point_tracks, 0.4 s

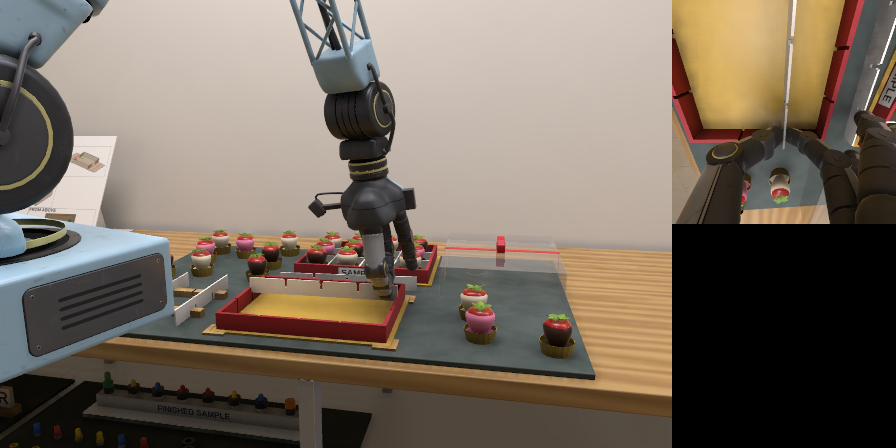R 80 96 958, 16 95 26, 23 -29 93, 0, tips 0 -11 174, 30 99 175, 0 8 177, -30 99 175. Camera 353, -2 -98 -21
0: (373.8, 211.1, 0.927)
1: (383.4, 284.9, 0.949)
2: (385.3, 280.1, 0.968)
3: (0.000, -0.011, 0.174)
4: (0.030, 0.099, 0.175)
5: (0.000, 0.008, 0.177)
6: (-0.030, 0.099, 0.175)

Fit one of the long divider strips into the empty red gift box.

0: (373.8, 220.6, 0.925)
1: (383.5, 293.5, 0.951)
2: (385.4, 288.2, 0.969)
3: (0.000, 0.003, 0.168)
5: (0.000, -0.014, 0.165)
